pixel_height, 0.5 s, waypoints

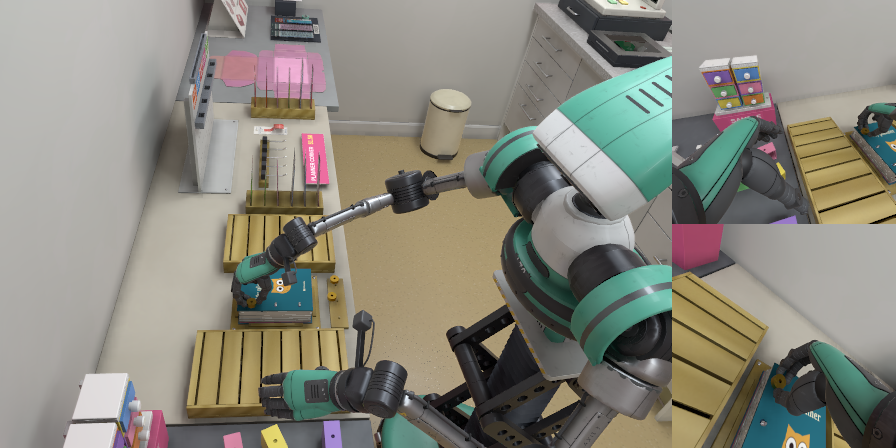R -113 964 821, 1 100 0, -100 1 -3, 14, tips 14 33 124, 24 65 124, 6 59 124, -10 41 59, -21 40 53. L 7 830 526, -10 83 55, 99 1 16, 96, tips 15 12 123, 21 -106 124, 4 -106 125, -13 -107 122, -28 -104 102. Base. Camera 1001, 6 65 75, 100 -9 0

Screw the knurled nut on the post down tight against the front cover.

R250299038501621501486t503515495i499494498m500494498r499501498l500501498 L298381171 B500500500
